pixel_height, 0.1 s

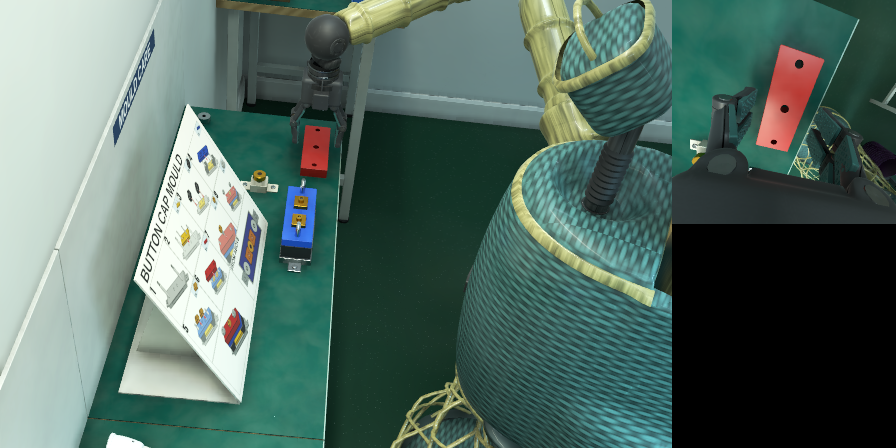R 67 1041 1418, 0 100 0, 100 0 -4, 76. Camera 1099, 7 67 74, 99 -10 0

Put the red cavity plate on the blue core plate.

R316139040500500500500
